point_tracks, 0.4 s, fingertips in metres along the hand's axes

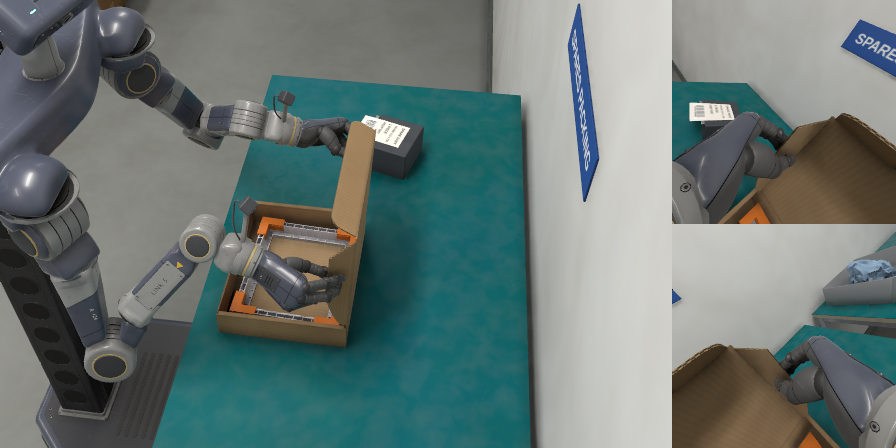R -2 96 1382, 83 3 55, 39 67 -63, 0, tips 16 41 123, 25 53 126, 8 53 125, -11 43 56, -22 42 51. L 51 -130 1596, 71 70 -7, -61 57 -54, 0, tips 18 -40 124, 28 -53 126, 9 -52 125, -10 -42 56, -22 -42 51. Base. Camera 1295, 0 -68 -73
0: (273.0, 278.8, 1.316)
1: (331.5, 274.1, 1.389)
2: (336.0, 282.4, 1.376)
3 thumb: (0.016, 0.041, 0.123)
4 index: (0.025, 0.053, 0.126)
5 middle: (0.008, 0.053, 0.125)
6 ring: (-0.011, 0.043, 0.056)
7 little: (-0.022, 0.042, 0.051)
10: (317.9, 116.5, 1.604)
11: (357.5, 160.6, 1.591)
12: (363.5, 155.3, 1.601)
13 thumb: (0.018, -0.040, 0.124)
14 index: (0.028, -0.053, 0.126)
15 middle: (0.009, -0.052, 0.125)
16 ring: (-0.010, -0.042, 0.056)
17 little: (-0.022, -0.042, 0.051)
base: (0.000, 0.000, 0.000)

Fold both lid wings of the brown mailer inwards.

0: (272.2, 270.8, 1.329)
1: (331.9, 269.0, 1.397)
2: (335.7, 277.4, 1.385)
3 thumb: (0.017, 0.065, 0.112)
4 index: (0.020, 0.038, 0.119)
5 middle: (0.005, 0.039, 0.118)
7 little: (-0.021, 0.041, 0.052)
10: (317.7, 118.1, 1.600)
11: (356.9, 162.7, 1.586)
12: (363.0, 157.4, 1.596)
13 thumb: (0.019, -0.067, 0.111)
14 index: (0.019, -0.036, 0.118)
15 middle: (0.005, -0.041, 0.118)
16 ring: (-0.010, -0.042, 0.057)
17 little: (-0.021, -0.042, 0.051)
